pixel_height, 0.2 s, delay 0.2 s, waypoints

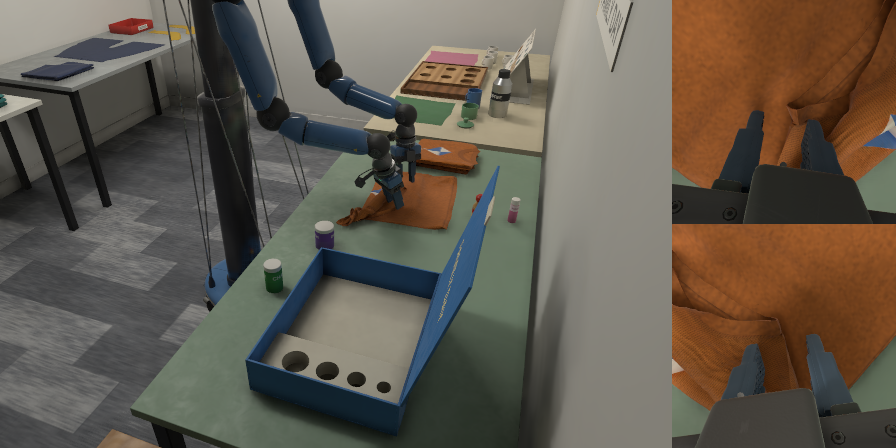R 183 838 1403, 30 94 16, 49 0 -87, 39. L 235 842 1555, 4 99 -15, -96 0 -29, 35. Base. Camera 881, 0 55 83, 100 1 0

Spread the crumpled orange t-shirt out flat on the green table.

R393204027500500500500 L403183023500500500500 B500500500
